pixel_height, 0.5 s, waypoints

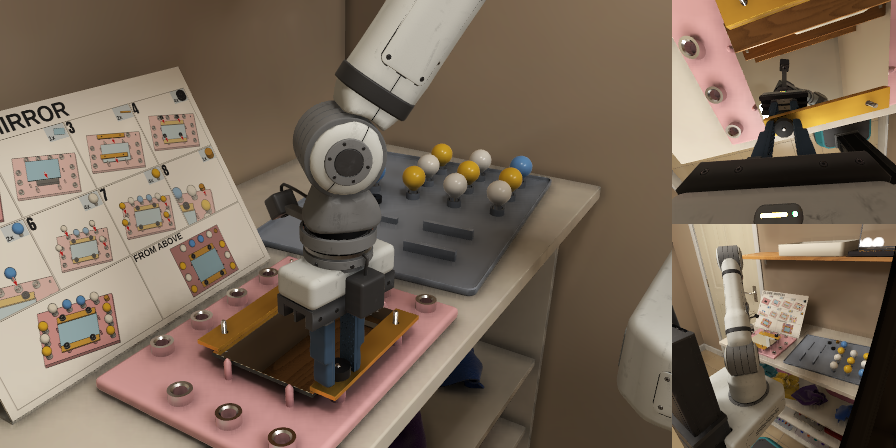R 2 416 580, 0 100 0, 70 0 72, 26. Base. Camera 475, 0 41 91, 100 0 0

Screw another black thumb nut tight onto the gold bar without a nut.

R336364059500557500474 B500500500
